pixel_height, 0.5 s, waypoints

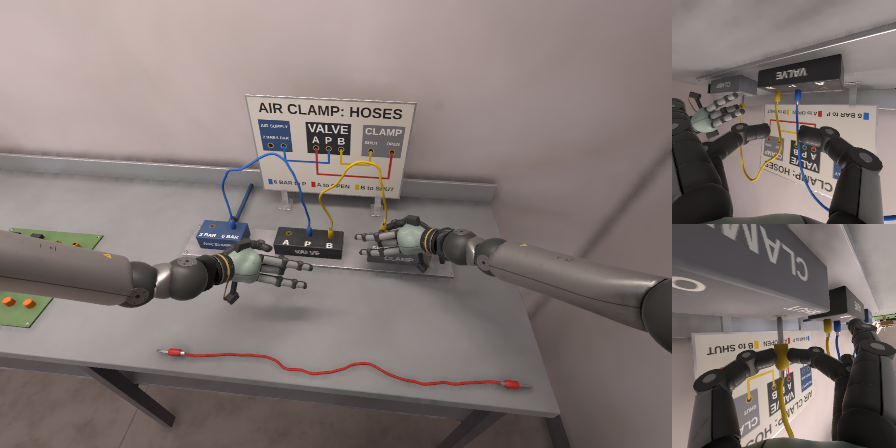R 124 637 602, -61 45 65, -73 0 -69, 9, tips 0 -16 130, 23 78 145, 0 11 131, -23 77 145. L -139 603 495, 56 49 66, -77 1 64, 28, tips 0 24 129, 23 -103 129, 0 -22 131, -23 -102 130. Base. Camera 738, 0 71 70, 100 0 0

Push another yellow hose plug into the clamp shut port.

R381235079500500500491t500511493i500500500m500481486r500500500 L276252135500500500501t500500500i500500499m500500500r500500500 B500500500
